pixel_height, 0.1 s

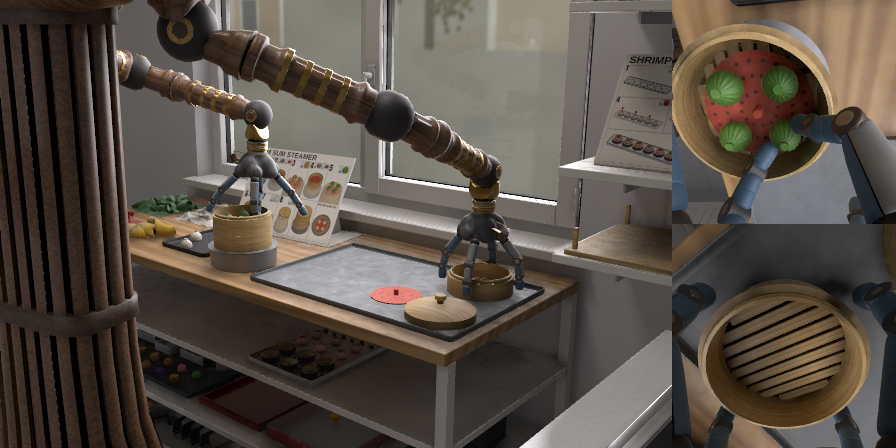R 372 631 1904, 0 100 0, -88 0 48, 185, tips 0 -102 179, 103 0 179, 0 103 179, -102 0 179. L -232 517 2166, -5 100 0, 1 0 100, 29, tips 0 24 179, 135 0 166, 0 -24 179, -136 0 166. Base. Camera 670, 0 25 97, 100 0 0

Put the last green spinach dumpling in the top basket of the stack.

R479278036500500500499i500500500m500500500r500500500 L256213149500500500485t500498500i500500500m500504499r500500500 B500500500
